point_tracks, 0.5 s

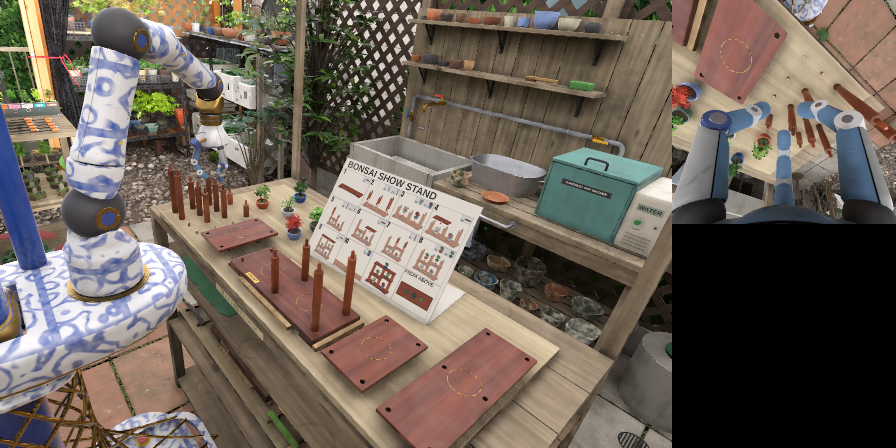R -357 -147 1178, -7 89 45, -74 -35 58, 36, tips 0 -26 147, 22 13 146, -22 13 146. Base. Camera 640, 8 -89 -46
0: (211.2, 133.0, 1.124)
1: (219.3, 175.9, 1.162)
2: (208.7, 170.6, 1.195)
3: (0.000, -0.026, 0.147)
4: (0.022, 0.013, 0.146)
5: (-0.022, 0.013, 0.146)
base: (0.000, 0.000, 0.000)

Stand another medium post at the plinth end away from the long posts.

0: (200.4, 141.1, 1.179)
1: (208.4, 181.8, 1.217)
2: (198.5, 176.5, 1.249)
3: (0.000, -0.026, 0.146)
4: (0.023, 0.013, 0.146)
5: (-0.023, 0.013, 0.146)
